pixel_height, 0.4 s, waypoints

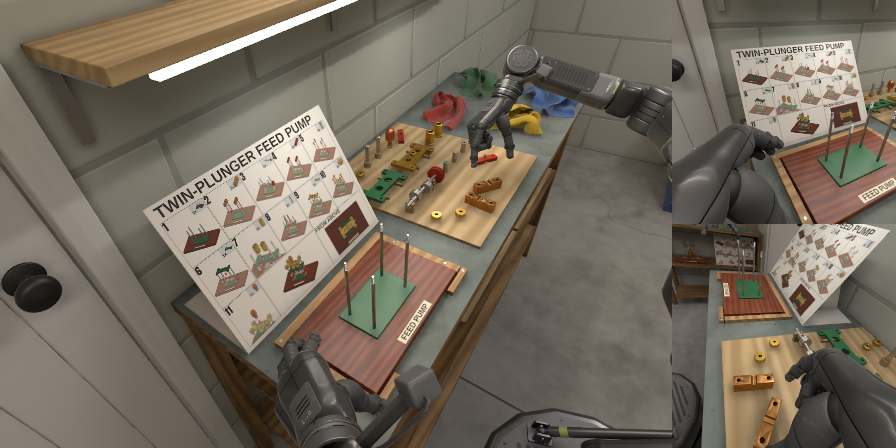R 333 514 799, 12 90 -42, -95 -1 -30, 56, tips 15 -2 125, 15 95 126, 6 43 74, -10 40 66, -21 39 60. L -26 457 243, 29 79 54, 73 18 -66, 96, tips 15 12 123, 21 -106 124, 4 -106 125, -13 -107 122, -28 -104 102. Base. Camera 610, -5 65 75, 100 8 0

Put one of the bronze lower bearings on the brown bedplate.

R490166065501499500500t501499500i501501500m500500500r500500500l500500500 L343372152500500500500 B500500500
